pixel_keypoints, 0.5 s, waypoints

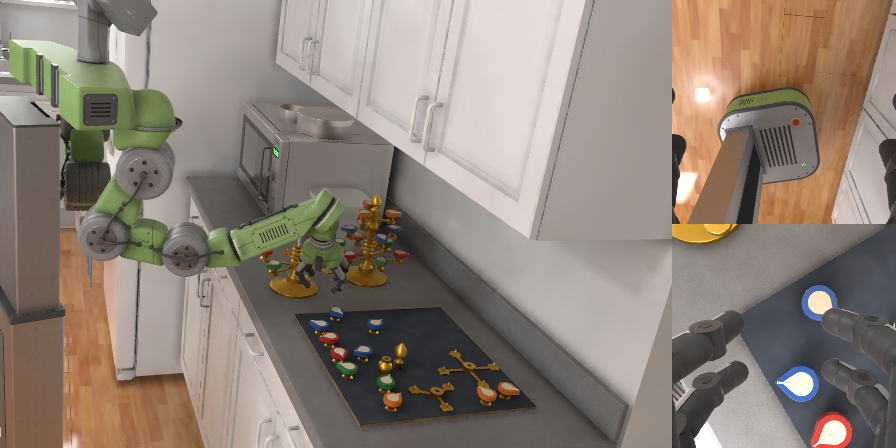R -33 137 1826, -2 65 76, 98 18 -12, 46, tips 18 -31 147, 18 31 147, -18 33 147, -18 -33 147. L -785 -29 2268, -13 93 35, 91 -2 40, 126, tips 18 74 147, 18 -74 147, -18 -74 147, -18 74 147. Base. Camera 893, 13 -93 -35

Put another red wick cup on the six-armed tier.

R503589438491632442516640440t500500500i500500500m500500500r500500500 L241428500 B500500500
